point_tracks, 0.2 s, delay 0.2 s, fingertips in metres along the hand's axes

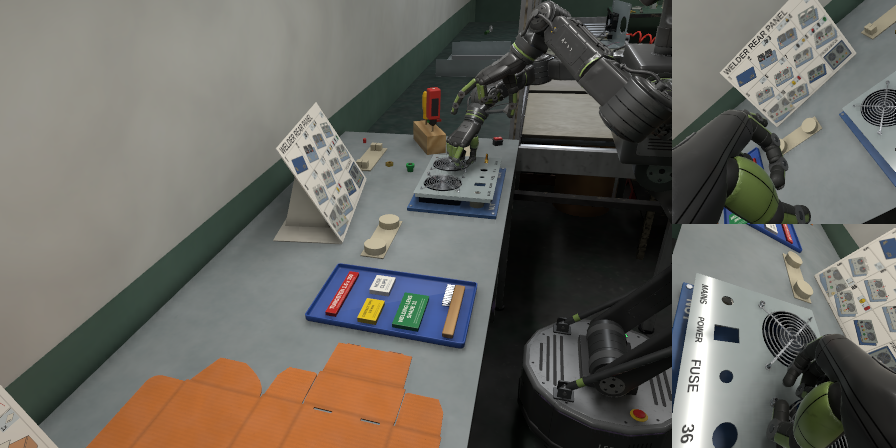R 394 -174 1592, 7 91 41, -77 31 -56, 7, tips 17 31 106, 18 62 108, 6 43 74, -10 41 66, -21 39 59. L 362 -261 1206, 8 88 47, 93 10 -35, 61, tips 14 -6 125, 19 -31 88, 4 -132 119, -9 -33 68, -19 -34 62. Base. Camera 690, -7 -88 -47
0: (465.0, 127.7, 1.542)
1: (466.4, 165.1, 1.599)
2: (460.9, 167.3, 1.584)
3 thumb: (0.017, 0.031, 0.106)
4 index: (0.018, 0.062, 0.108)
5 middle: (0.006, 0.043, 0.074)
6 ring: (-0.010, 0.041, 0.066)
7 little: (-0.021, 0.039, 0.059)
10: (494.1, 57.4, 1.149)
11: (509.1, 111.0, 1.192)
12: (473.1, 110.1, 1.220)
13 thumb: (0.014, -0.006, 0.125)
14 index: (0.019, -0.031, 0.088)
15 middle: (0.004, -0.132, 0.119)
16 ring: (-0.009, -0.033, 0.068)
17 little: (-0.019, -0.034, 0.062)
base: (0.000, 0.000, 0.000)

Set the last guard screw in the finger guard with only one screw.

0: (465.3, 124.5, 1.538)
1: (466.8, 162.1, 1.595)
2: (461.3, 164.3, 1.580)
3 thumb: (0.018, 0.030, 0.106)
7 little: (-0.021, 0.039, 0.060)
10: (494.1, 57.4, 1.149)
11: (509.2, 111.0, 1.192)
12: (473.0, 110.1, 1.220)
13 thumb: (0.014, -0.005, 0.125)
16 ring: (-0.010, -0.033, 0.067)
17 little: (-0.018, -0.034, 0.062)
